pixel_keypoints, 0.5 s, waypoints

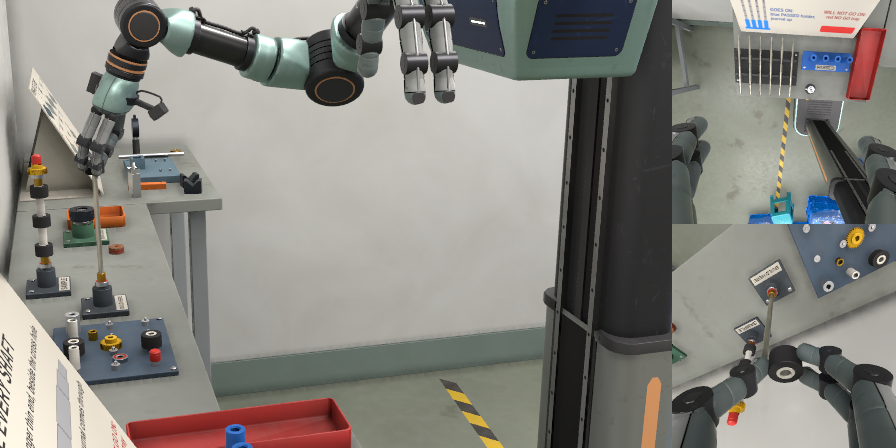R -375 -98 1517, -36 88 32, -18 27 -95, 23, tips 0 -21 145, 12 19 147, -12 20 147. L 48 -122 771, 0 96 28, -27 -27 92, 126, tips 0 75 145, 12 -74 147, -12 -74 147. Base. Camera 1436, 0 -96 -28

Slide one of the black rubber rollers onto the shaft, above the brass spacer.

R280295514263396510256402519t500504498i500497499m500496499 L562093501531255501592288501 B499500500
